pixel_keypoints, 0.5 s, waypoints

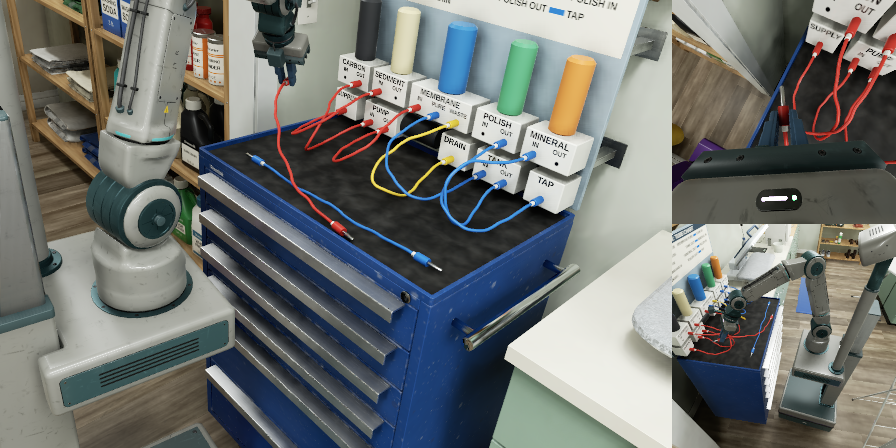R -110 -328 1374, 6 51 86, 96 21 -20, 14. Base. Camera 588, 8 -85 -51

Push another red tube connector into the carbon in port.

R463215571476275559483279556
